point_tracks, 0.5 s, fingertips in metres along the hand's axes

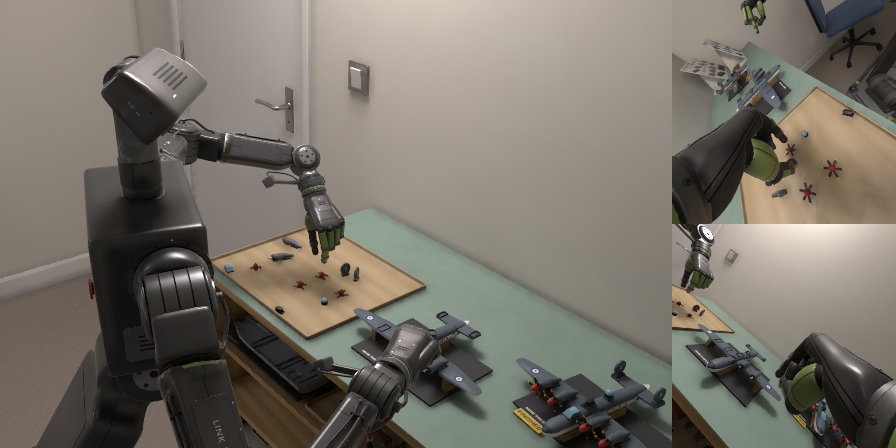R 134 238 1334, 28 42 86, 36 -88 31, 0, tips 21 44 80, 18 48 124, 6 44 74, -10 40 66, -22 38 59. L -38 70 1785, 0 91 42, -47 -38 80, 16, tips 15 -25 124, 15 -70 125, 7 -44 74, -10 -40 66, -21 -39 59. Base. Camera 969, 1 -89 -45
0: (397.5, 338.5, 1.230)
1: (409.8, 363.8, 1.330)
2: (413.5, 353.1, 1.337)
3 thumb: (0.021, 0.044, 0.080)
4 index: (0.018, 0.048, 0.124)
5 middle: (0.006, 0.044, 0.074)
6 ring: (-0.010, 0.040, 0.066)
7 little: (-0.022, 0.038, 0.059)
10: (318.2, 206.0, 1.734)
11: (315.2, 249.7, 1.800)
12: (322.2, 256.0, 1.771)
13 thumb: (0.015, -0.025, 0.124)
14 index: (0.015, -0.070, 0.125)
15 middle: (0.007, -0.044, 0.074)
16 ring: (-0.010, -0.040, 0.066)
17 little: (-0.021, -0.039, 0.059)
base: (0.000, 0.000, 0.000)

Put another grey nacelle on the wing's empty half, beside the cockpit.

0: (397.5, 338.5, 1.230)
1: (409.7, 363.7, 1.331)
2: (413.5, 353.1, 1.337)
4 index: (0.017, 0.047, 0.125)
5 middle: (0.006, 0.044, 0.075)
10: (285.9, 193.3, 1.848)
11: (284.6, 234.3, 1.916)
12: (289.6, 240.4, 1.885)
16 ring: (-0.010, -0.040, 0.065)
17 little: (-0.021, -0.039, 0.060)
